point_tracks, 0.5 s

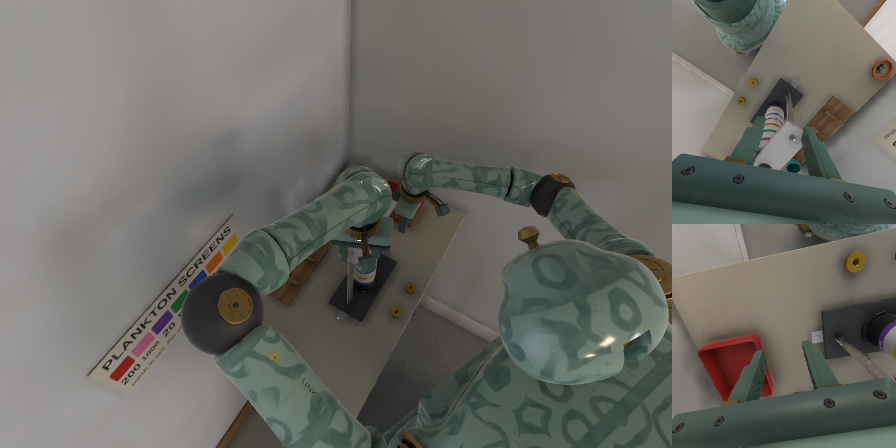R 188 -8 1136, 1 54 84, -49 74 -47, 46. L 46 65 848, 2 53 84, -99 -11 9, 46. Base. Camera 1051, -1 -55 -83
0: (412.2, 192.9, 1.035)
1: (410.5, 211.0, 1.151)
2: (400.4, 229.2, 1.120)
10: (359.9, 223.3, 0.746)
11: (341.5, 253.6, 0.851)
12: (374.7, 257.7, 0.845)
base: (0.000, 0.000, 0.000)

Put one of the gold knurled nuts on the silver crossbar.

0: (424.4, 215.5, 1.008)
1: (421.6, 232.0, 1.124)
2: (411.7, 251.2, 1.093)
10: (358.5, 258.8, 0.778)
11: (341.0, 289.1, 0.876)
12: (372.4, 282.6, 0.883)
